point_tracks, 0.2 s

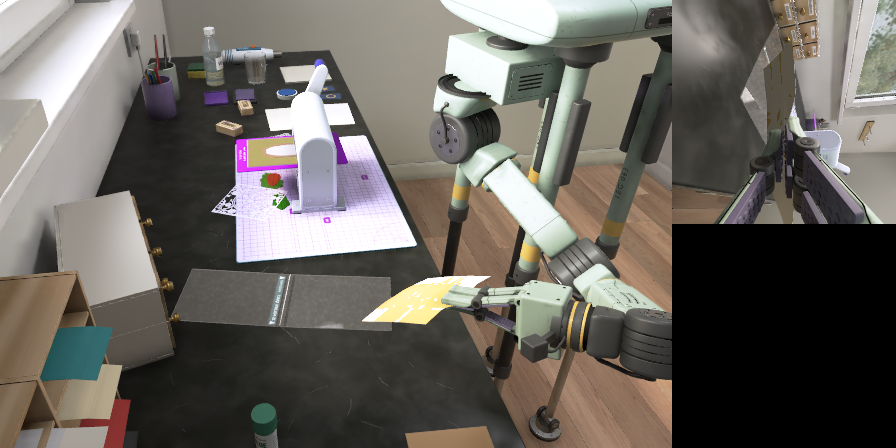R 173 109 782, -83 -13 54, -9 -93 -36, 0. Camera 1507, 0 -83 -56
0: (543.7, 318.2, 0.717)
1: (456.5, 305.6, 0.786)
2: (456.4, 293.2, 0.778)

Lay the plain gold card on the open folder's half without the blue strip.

0: (520.6, 307.8, 0.701)
1: (440.4, 296.1, 0.784)
2: (439.8, 282.9, 0.779)
